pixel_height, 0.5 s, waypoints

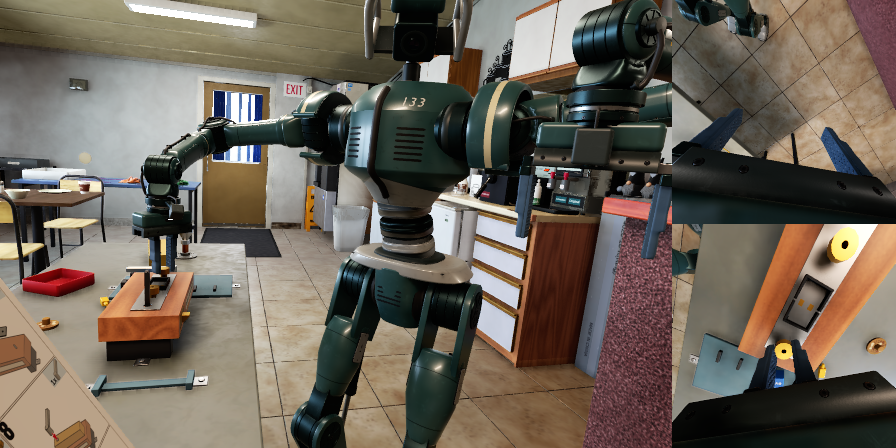R -359 265 850, 0 100 0, -60 0 -80, 22. L 277 72 438, 0 100 0, 79 0 -62, 110. Base. Camera 373, 1 17 99, 100 -7 0

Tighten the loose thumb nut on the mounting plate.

R163265108500502500515 L580235302 B500500500
